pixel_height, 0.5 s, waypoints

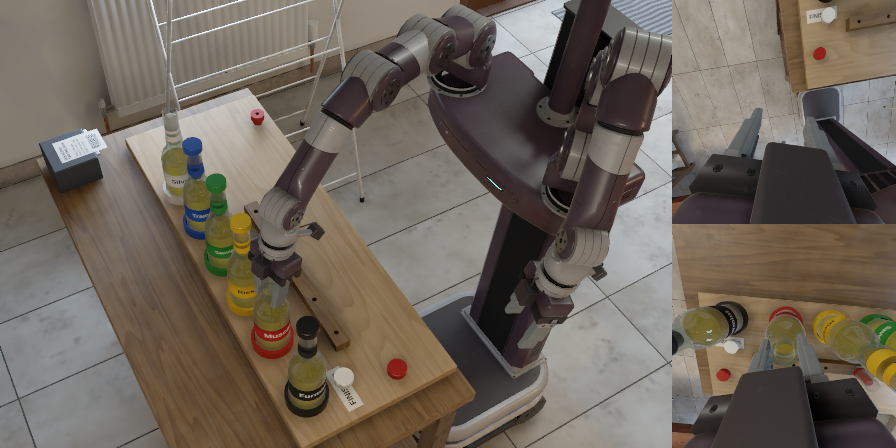R -82 1277 879, -12 98 -13, -71 1 70, 37. L 360 1143 732, -20 98 -3, -17 -1 98, 60. Base. Camera 1478, 3 77 64, 100 -4 0

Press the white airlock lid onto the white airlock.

R269291204500500501523 L520324336 B500500500
